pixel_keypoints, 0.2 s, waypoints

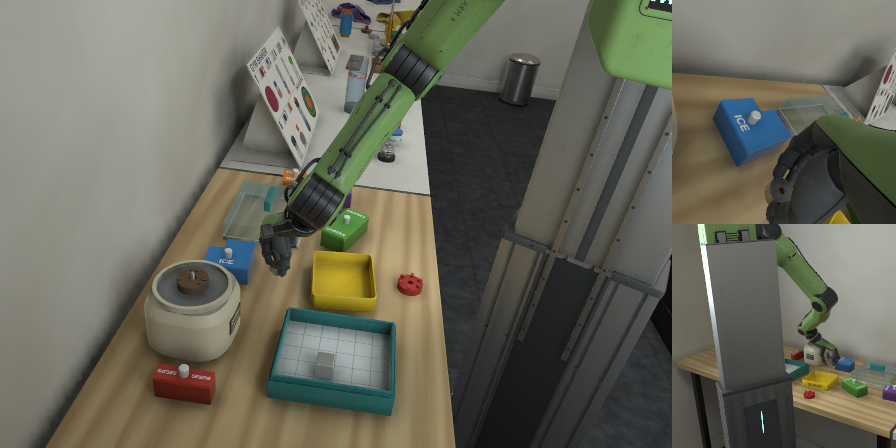R -109 73 1023, -8 82 56, -47 -53 70, 23, tips 15 27 124, 24 66 125, 6 66 125, -10 41 62. Base. Camera 683, 10 -84 -54

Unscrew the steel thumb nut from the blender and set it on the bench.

R444491514443575519439562508t501515496i499494499m500494498r500501498 B500500500
